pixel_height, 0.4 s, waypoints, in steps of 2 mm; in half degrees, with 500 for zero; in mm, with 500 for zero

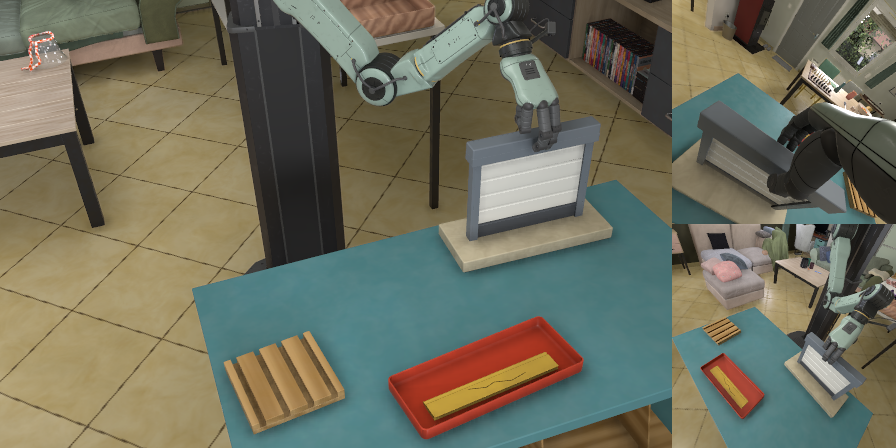R 351 833 1359, 0 100 -1, 27 0 -96, 50, tips 20 21 148, 31 90 150, 8 91 150, -13 49 79. Camera 1900, -4 61 79, 100 7 0

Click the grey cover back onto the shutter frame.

R535121549500500500501t500499500i500501500m500501500r500500501
